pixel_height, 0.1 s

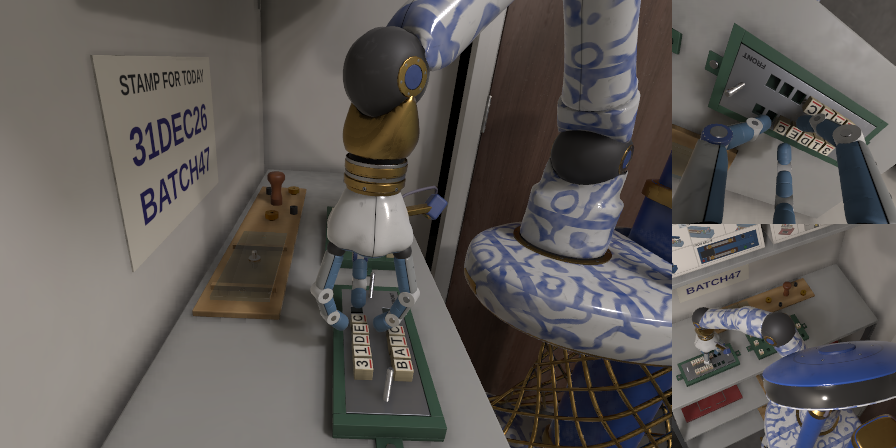R 42 260 348, -1 100 0, 1 0 -100, 34, tips 0 -26 147, 22 13 147, -22 13 147. Base. Camera 307, 2 40 91, 100 -5 0

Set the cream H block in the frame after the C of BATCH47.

R359287069500500500497t500504499i498499499m502498499 B500500500
